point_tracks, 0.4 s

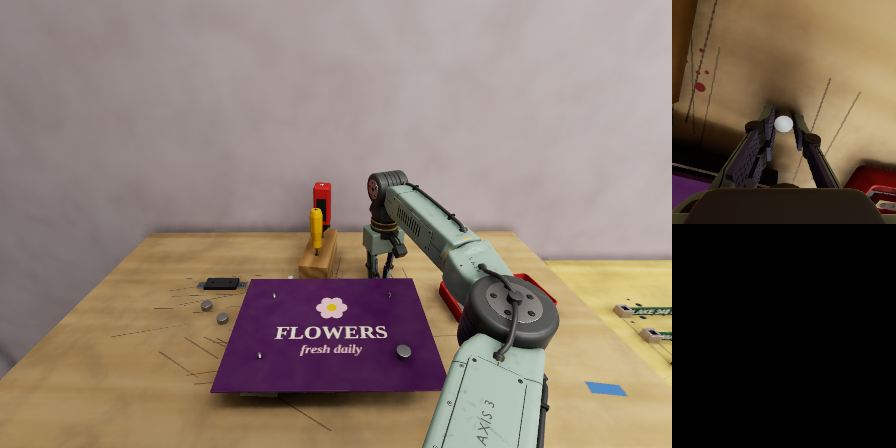R 111 137 779, 0 88 48, 93 -17 32, 23. Base. Camera 514, 0 -88 -48
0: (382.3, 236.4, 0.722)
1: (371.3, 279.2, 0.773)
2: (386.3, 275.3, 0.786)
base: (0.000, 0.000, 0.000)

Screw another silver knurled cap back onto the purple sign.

0: (383.7, 220.8, 0.702)
1: (374.2, 265.3, 0.754)
2: (385.8, 262.5, 0.764)
